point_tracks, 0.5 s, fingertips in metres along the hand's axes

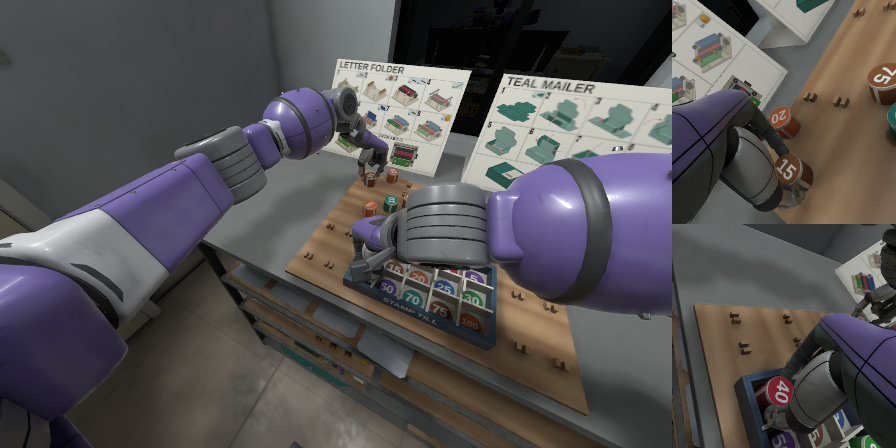R 53 77 412, 0 72 70, -31 -66 68, 17, tips 15 24 124, 15 68 125, 6 45 63, -10 43 56. L 103 -144 650, 0 71 71, -89 33 -33, 19, tips 15 -22 124, 15 -70 126, 6 -44 74, -10 -40 66. Base. Camera 399, 0 -71 -70
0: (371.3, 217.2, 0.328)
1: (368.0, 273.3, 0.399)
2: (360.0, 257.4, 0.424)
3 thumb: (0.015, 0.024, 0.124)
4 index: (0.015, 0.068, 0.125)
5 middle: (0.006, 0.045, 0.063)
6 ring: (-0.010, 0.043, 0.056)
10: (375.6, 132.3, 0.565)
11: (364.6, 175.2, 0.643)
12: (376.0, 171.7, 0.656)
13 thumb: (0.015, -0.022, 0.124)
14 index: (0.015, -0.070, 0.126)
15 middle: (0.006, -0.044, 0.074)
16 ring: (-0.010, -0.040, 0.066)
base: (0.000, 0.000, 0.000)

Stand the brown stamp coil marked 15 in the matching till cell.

0: (371.2, 218.3, 0.330)
1: (366.2, 270.6, 0.406)
2: (361.5, 261.2, 0.421)
3 thumb: (0.016, 0.034, 0.122)
4 index: (0.017, 0.059, 0.123)
10: (375.5, 132.5, 0.565)
11: (367.1, 174.6, 0.646)
12: (373.4, 172.6, 0.654)
13 thumb: (0.015, -0.033, 0.123)
14 index: (0.016, -0.057, 0.123)
15 middle: (0.007, -0.044, 0.071)
16 ring: (-0.010, -0.040, 0.063)
